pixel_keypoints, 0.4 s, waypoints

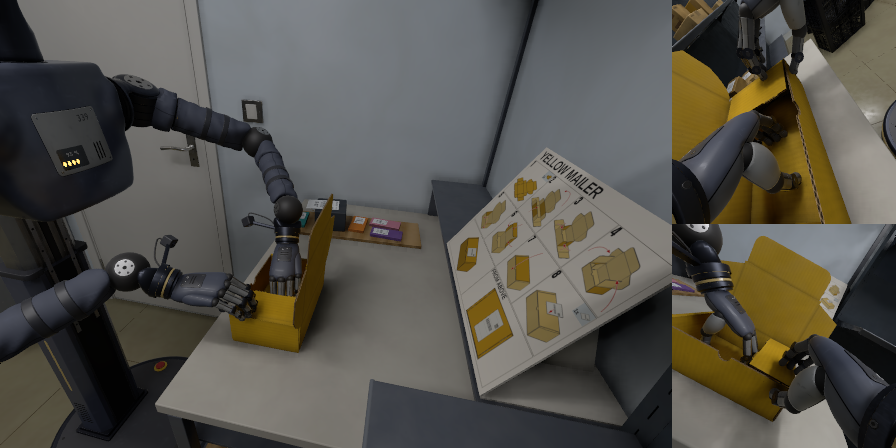R -205 177 681, 47 69 55, 88 -35 -32, 40, tips 16 21 124, 21 74 125, 3 77 125, -12 73 122, -27 72 109. L -141 184 808, -3 89 46, -2 -46 89, 60, tips 15 -9 125, 21 -84 126, 4 -84 126, -12 -85 121, -28 -87 109. Base. Camera 564, 4 -88 -47

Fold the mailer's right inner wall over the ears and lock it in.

R367575502398629500414620507t499502500i500501500m501494499r500497500l500500500 L442552509446598500442623516t501493500i500500500m500501500r500500500 B500500500
